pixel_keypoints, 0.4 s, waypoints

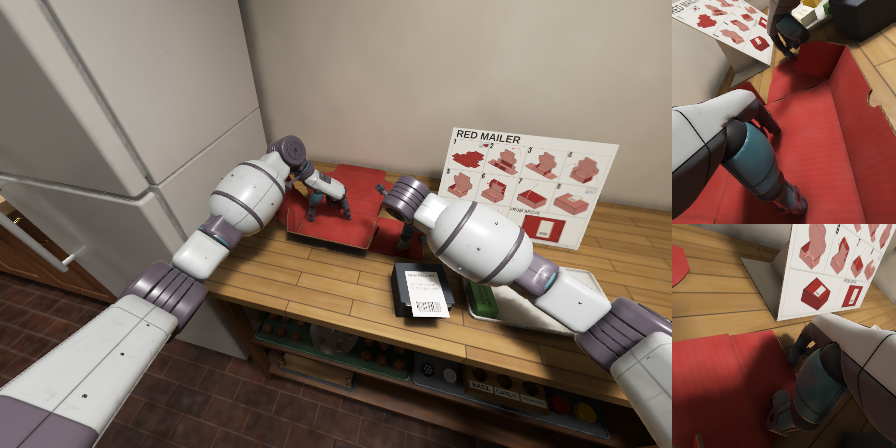R 241 65 781, -5 73 68, 92 -24 33, 29, tips 24 24 133, 24 94 136, 9 54 93. L -18 -25 849, 0 71 71, -100 4 -4, 71, tips 21 5 154, 20 -118 156, 9 -56 79. Base. Head -2 44. Camera 594, 0 -72 -70

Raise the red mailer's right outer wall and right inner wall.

R588484504570531506580527501t500500500i502490498m500500500 L493451520482494518505493517t501485502i502510502m500500500 B500500500
